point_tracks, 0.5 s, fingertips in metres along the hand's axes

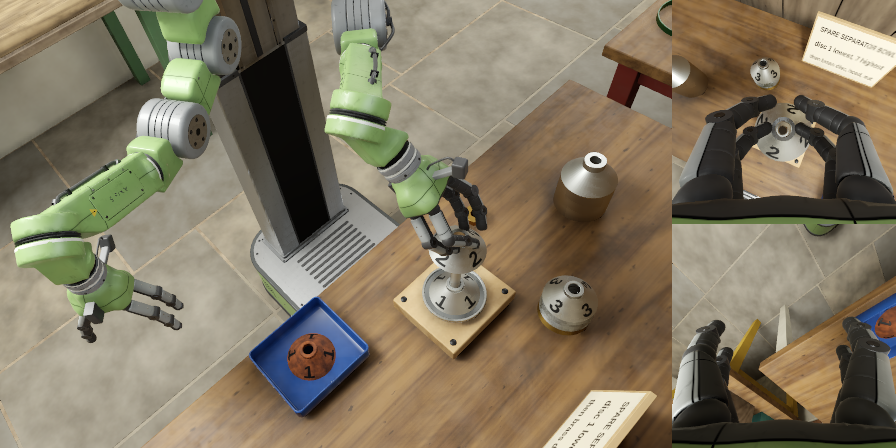R -342 163 910, 14 56 81, 99 -16 -6, 126, tips 18 -74 147, 18 74 147, -18 74 147, -18 -74 147. L 199 15 816, 68 62 39, -44 77 -47, 18, tips 19 18 145, 18 -16 145, -18 -21 146, -18 21 146. Base. Camera 943, -14 -57 -81
0: (97.5, 286.3, 0.812)
1: (91.2, 325.7, 0.914)
2: (174.5, 313.2, 0.906)
3 thumb: (0.018, -0.074, 0.147)
4 index: (0.018, 0.074, 0.147)
5 middle: (-0.018, 0.074, 0.147)
6 ring: (-0.018, -0.074, 0.147)
10: (417.3, 181.2, 0.769)
11: (461.8, 242.8, 0.808)
12: (469.9, 223.3, 0.825)
13 thumb: (0.019, 0.018, 0.145)
14 index: (0.018, -0.016, 0.145)
15 middle: (-0.018, -0.021, 0.146)
16 ring: (-0.018, 0.021, 0.146)
base: (0.000, 0.000, 0.000)

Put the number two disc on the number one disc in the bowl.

0: (97.6, 286.3, 0.812)
1: (91.3, 325.7, 0.914)
2: (174.6, 313.2, 0.906)
10: (417.5, 197.6, 0.800)
11: (460.7, 255.7, 0.839)
12: (468.3, 236.7, 0.857)
13 thumb: (0.019, 0.018, 0.146)
15 middle: (-0.018, -0.017, 0.145)
16 ring: (-0.018, 0.016, 0.145)
